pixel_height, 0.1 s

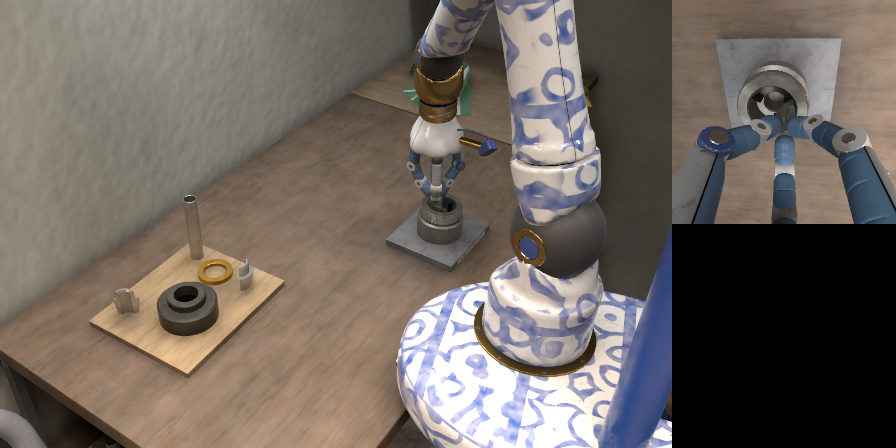R 174 709 1047, 7 100 4, -91 8 -41, 7, tips 0 -12 148, 10 6 146, -10 6 146. Base. Camera 817, 0 60 80, 100 -1 0

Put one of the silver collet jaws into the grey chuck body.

R429180130503508502505t500496500i503501500m497501500 B500500500
